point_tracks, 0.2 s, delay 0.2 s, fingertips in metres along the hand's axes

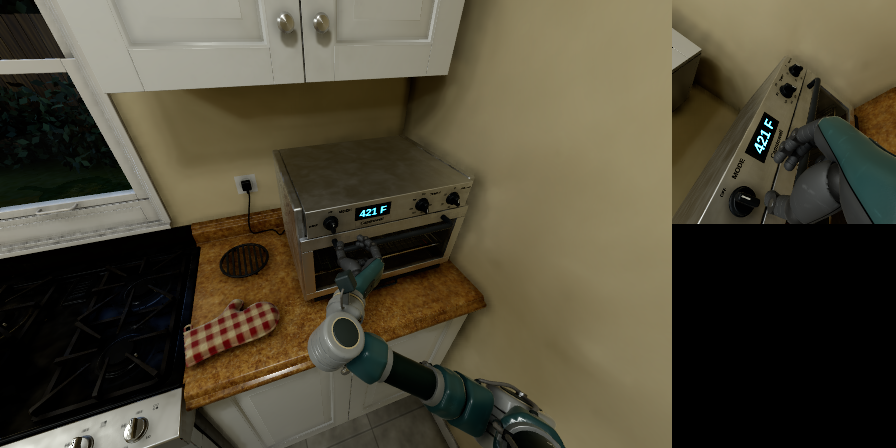R 34 45 559, -33 -56 76, 94 -14 30, 30, tips 15 24 124, 24 70 126, 6 69 125, -10 40 66, -21 39 59. Base. Head -14 37. Camera 1616, 0 -79 -61
0: (374.5, 283.2, 0.468)
1: (339.6, 245.3, 0.551)
2: (360.5, 241.5, 0.567)
3 thumb: (0.015, 0.024, 0.124)
4 index: (0.024, 0.070, 0.126)
5 middle: (0.006, 0.069, 0.125)
6 ring: (-0.010, 0.040, 0.066)
7 little: (-0.021, 0.039, 0.059)
base: (0.000, 0.000, 0.000)
head: (-0.248, 0.651)

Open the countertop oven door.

0: (380.4, 286.9, 0.459)
1: (343.8, 248.1, 0.543)
2: (364.8, 244.4, 0.558)
6 ring: (-0.010, 0.040, 0.065)
